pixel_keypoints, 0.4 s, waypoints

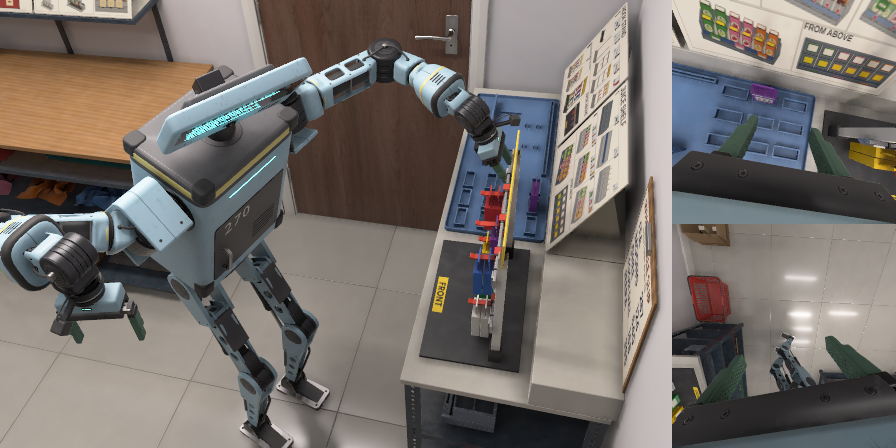R -426 208 1295, 9 71 70, -100 6 7, 110. L 472 -148 1890, 57 67 47, -28 70 -66, 70. Base. Camera 1448, -10 -71 -70

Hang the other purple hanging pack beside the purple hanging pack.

R253602500 L665377527
